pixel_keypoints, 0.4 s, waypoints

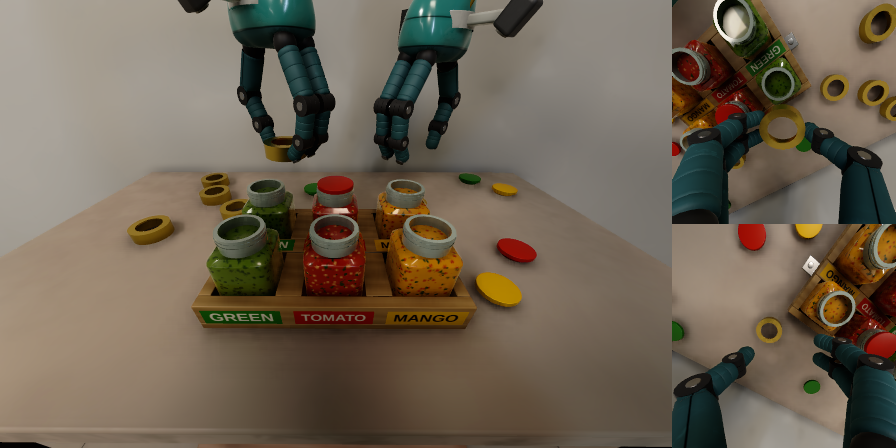R 104 -106 293, -1 83 56, -78 35 -52, 65, tips 0 -42 145, 12 40 146, -12 40 147. L -60 -98 262, -1 82 57, -79 -36 50, 39, tips 0 28 145, 12 -28 146, -12 -28 146. Base. Head 0 35. Camera 194, 0 -82 -57

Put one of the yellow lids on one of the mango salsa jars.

R669219624646373595617388603t500500500i500500500m500500500 L502150424482375405521379486t500468486i500528490m500527491 B499500500 E499496
